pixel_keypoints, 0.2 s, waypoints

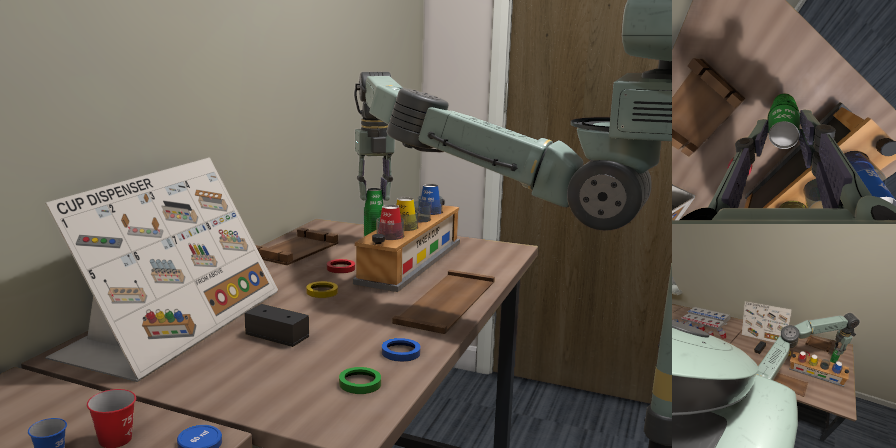R 90 -77 1717, 0 97 26, 98 -5 19, 39. Base. Camera 507, -1 -96 -26

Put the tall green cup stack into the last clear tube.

R537359496526435496548434496 B500500500
